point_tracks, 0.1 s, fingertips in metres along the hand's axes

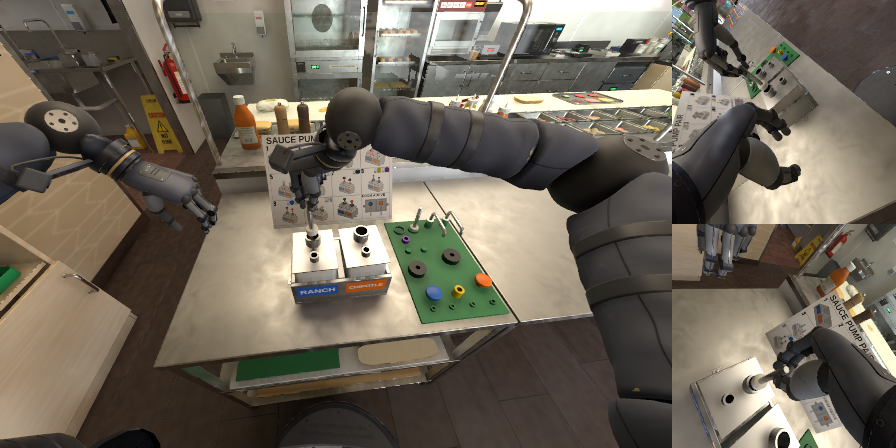R -57 -43 473, 0 71 71, -66 -53 53, 3, tips 15 39 124, 24 57 126, 6 56 125, -10 43 56, -22 42 51. L -300 4 464, 0 72 70, -100 3 -3, 44, tips 15 -17 124, 23 -76 126, 6 -77 125, -10 -40 66, -21 -39 59. Base. Camera 562, 0 -71 -71
0: (301.6, 149.2, 0.388)
1: (311.1, 205.4, 0.467)
2: (304.6, 200.2, 0.479)
3 thumb: (0.015, 0.039, 0.124)
4 index: (0.024, 0.057, 0.126)
5 middle: (0.006, 0.056, 0.125)
6 ring: (-0.010, 0.043, 0.056)
7 little: (-0.022, 0.042, 0.051)
10: (158.6, 174.8, 0.380)
11: (174.4, 225.4, 0.463)
12: (206.0, 224.5, 0.465)
13 thumb: (0.015, -0.017, 0.124)
14 index: (0.023, -0.076, 0.126)
15 middle: (0.006, -0.077, 0.125)
16 ring: (-0.010, -0.040, 0.066)
17 little: (-0.021, -0.039, 0.059)
base: (0.000, 0.000, 0.000)

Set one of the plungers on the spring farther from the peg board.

0: (303.4, 150.6, 0.388)
1: (311.2, 206.1, 0.468)
2: (305.5, 201.5, 0.478)
3 thumb: (0.016, 0.048, 0.121)
4 index: (0.022, 0.050, 0.123)
5 middle: (0.006, 0.052, 0.123)
6 ring: (-0.010, 0.044, 0.055)
7 little: (-0.021, 0.041, 0.051)
10: (158.8, 174.8, 0.380)
11: (174.6, 225.4, 0.463)
12: (206.1, 224.5, 0.465)
16 ring: (-0.010, -0.040, 0.065)
